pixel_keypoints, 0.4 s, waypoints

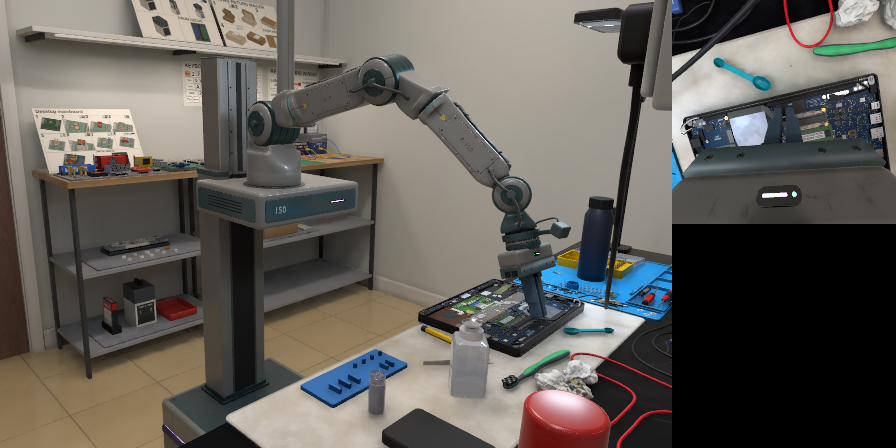R 382 164 970, 20 98 -5, -80 13 -59, 5. Base. Camera 409, 2 -97 -23

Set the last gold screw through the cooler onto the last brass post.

R685538501704628503695634499 B500500501
